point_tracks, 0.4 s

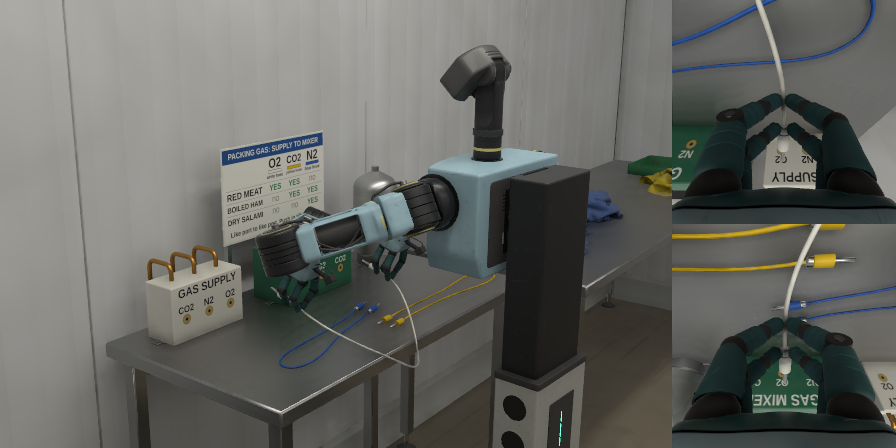R 133 129 2283, -25 86 44, -62 21 -75, 1, tips 19 -7 132, 19 9 131, -19 13 130, -19 -10 130. L -100 190 2062, -25 86 44, -63 20 -75, 1, tips 18 8 131, 19 -9 132, -19 -10 131, -19 11 130. Base. Camera 829, -1 -97 -26
0: (397.2, 232.7, 2.230)
1: (386.7, 269.9, 2.291)
2: (382.3, 271.8, 2.275)
3: (0.019, -0.007, 0.132)
4: (0.019, 0.009, 0.131)
5: (-0.019, 0.013, 0.130)
6: (-0.019, -0.010, 0.130)
10: (305.6, 259.4, 2.010)
11: (291.0, 302.3, 2.054)
12: (296.8, 300.0, 2.070)
13: (0.018, 0.008, 0.131)
14: (0.019, -0.009, 0.132)
15: (-0.019, -0.010, 0.131)
16: (-0.019, 0.011, 0.130)
base: (0.000, 0.000, 0.000)

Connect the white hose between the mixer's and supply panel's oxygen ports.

0: (396.1, 232.8, 2.232)
1: (385.8, 270.1, 2.292)
2: (381.5, 272.0, 2.277)
3: (0.019, 0.007, 0.125)
4: (0.019, -0.011, 0.121)
5: (-0.019, -0.003, 0.123)
6: (-0.019, 0.005, 0.123)
10: (304.5, 259.7, 2.012)
11: (290.3, 302.5, 2.056)
12: (295.7, 300.3, 2.071)
13: (0.018, -0.019, 0.114)
14: (0.019, 0.030, 0.103)
15: (-0.019, 0.025, 0.105)
16: (-0.019, -0.025, 0.106)
base: (0.042, 0.001, -0.006)
